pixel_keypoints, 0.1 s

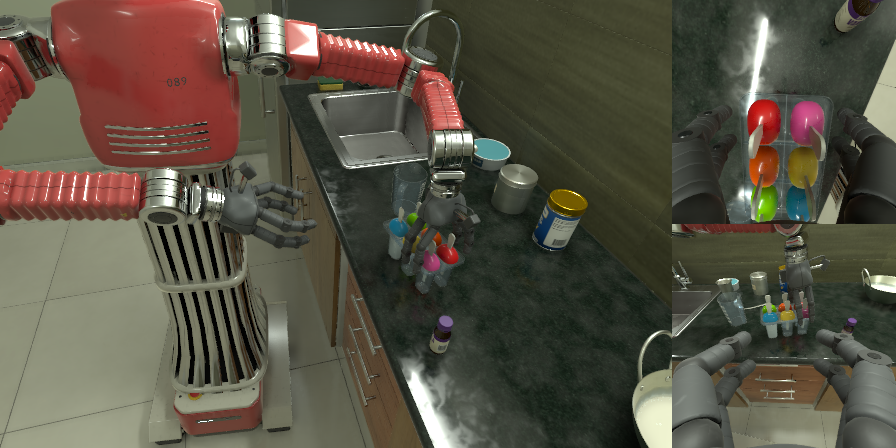R -68 -14 791, 87 12 48, 31 63 -71, 70, tips 18 -43 147, 18 43 147, -18 43 147, -18 -42 147. L 214 61 899, 3 84 55, -89 28 -37, 114, tips 18 66 147, 18 -64 147, -18 -64 147, -18 66 147. Camera 1591, 3 -76 -65

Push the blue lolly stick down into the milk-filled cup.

R400474500457465502469511497t500500500i500499500m500500500r500500500 L607452483573543482627513486t500504499i500496500m500495500r500503500
